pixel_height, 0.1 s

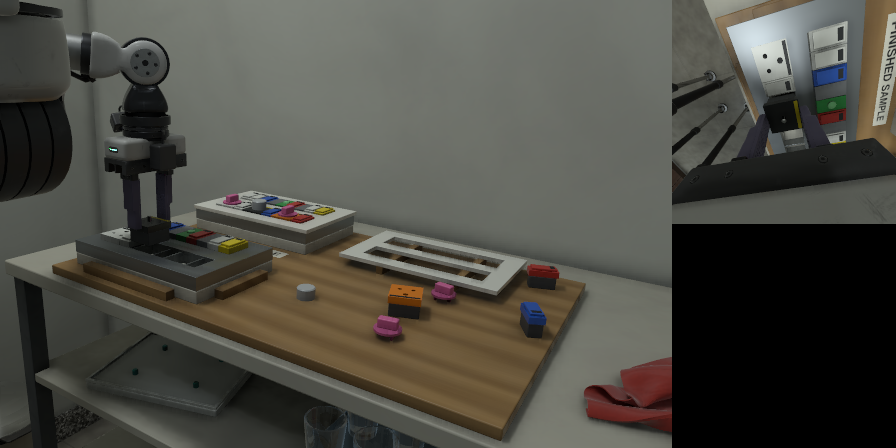R -269 235 826, 0 100 0, 53 0 85, 44. Base. Camera 339, 1 27 96, 100 -5 0

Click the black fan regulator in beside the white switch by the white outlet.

R150224091500500500490 B500500500
